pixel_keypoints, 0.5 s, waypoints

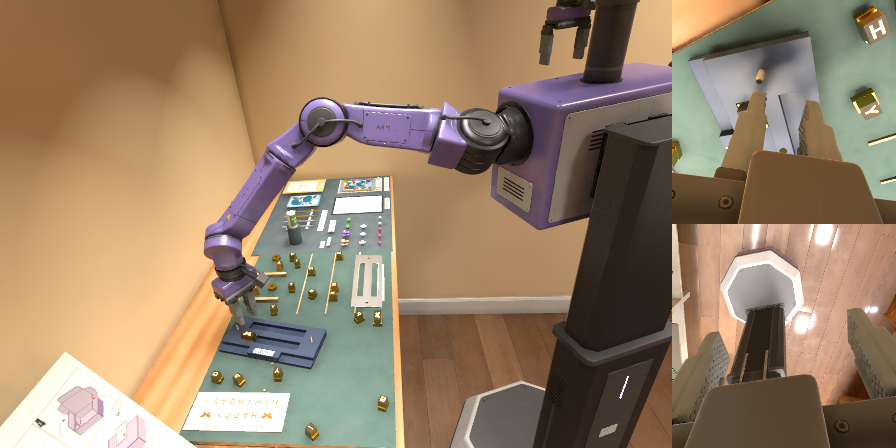R 602 -445 1090, 11 86 50, 96 -23 18, 94. L -219 218 989, 12 86 50, 66 -45 61, 28. Base. Camera 729, -11 -86 -50

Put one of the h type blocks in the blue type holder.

R731175500705255500741245500 L399551572420605553401608583 B500500500
